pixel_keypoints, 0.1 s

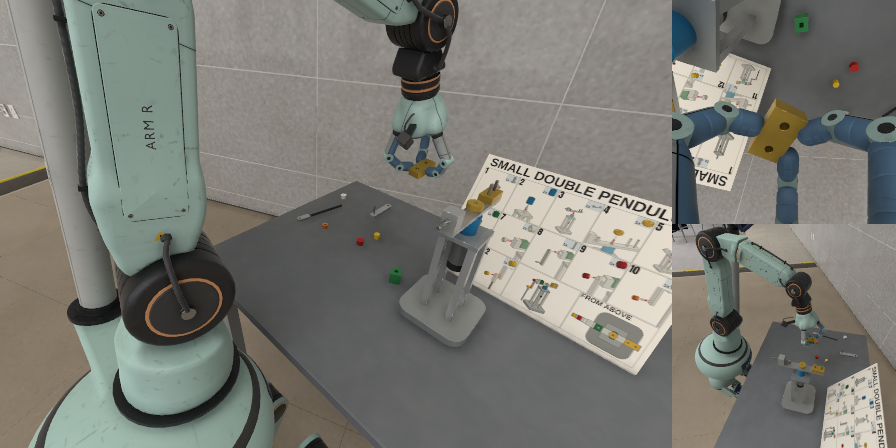R 162 -106 602, 18 71 68, -56 -50 66, 26, tips 0 -26 132, 14 12 130, -14 12 130. Base. Camera 529, 4 -83 -56

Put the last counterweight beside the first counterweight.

R618294444618399451604392436t500508496i498494497m503495497
